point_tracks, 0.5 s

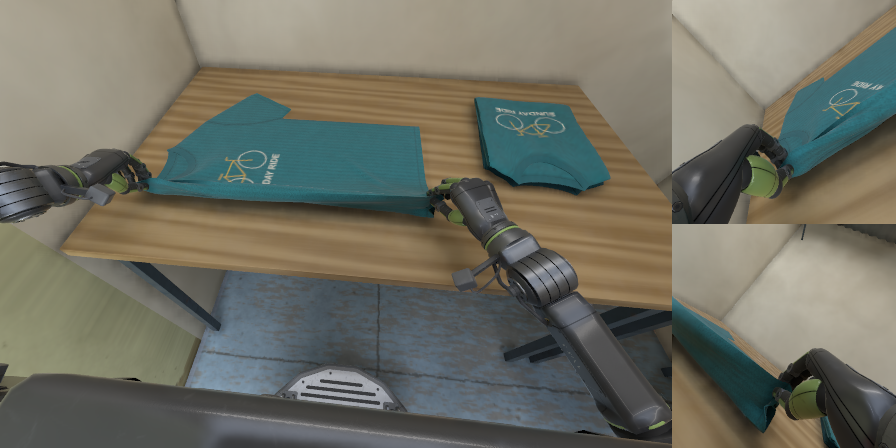R 202 -48 553, -24 -14 96, -23 -95 -19, 0, tips 21 46 122, 22 61 128, 5 48 124, -12 47 122, -27 49 109. L -419 -85 601, 4 28 96, -9 96 -27, 0, tips 18 -46 121, 20 -61 126, 5 -58 126, -13 -51 122, -27 -53 109. Base. Head 6 54. Camera 504, 0 -58 -81
0: (480.7, 203.1, 0.438)
1: (437.0, 203.7, 0.555)
2: (435.4, 194.0, 0.551)
3: (0.021, 0.046, 0.122)
4: (0.022, 0.061, 0.128)
5: (0.005, 0.048, 0.124)
6: (-0.012, 0.047, 0.122)
7: (-0.027, 0.049, 0.109)
10: (93.5, 155.8, 0.486)
11: (140.7, 188.3, 0.599)
12: (143.3, 179.9, 0.604)
13: (0.018, -0.046, 0.121)
14: (0.020, -0.061, 0.126)
15: (0.005, -0.058, 0.126)
16: (-0.013, -0.051, 0.122)
17: (-0.027, -0.053, 0.109)
base: (0.000, 0.000, 0.000)
head: (0.098, 0.950)

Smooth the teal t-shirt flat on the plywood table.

0: (477.8, 209.7, 0.442)
1: (435.5, 210.7, 0.560)
2: (433.9, 201.1, 0.557)
3: (0.021, 0.080, 0.100)
4: (0.019, 0.029, 0.113)
5: (0.005, 0.041, 0.119)
6: (-0.012, 0.048, 0.122)
10: (92.6, 161.0, 0.486)
11: (139.9, 192.5, 0.599)
12: (142.5, 184.0, 0.604)
13: (0.021, -0.076, 0.102)
14: (0.020, -0.034, 0.114)
15: (0.004, -0.045, 0.119)
16: (-0.013, -0.052, 0.122)
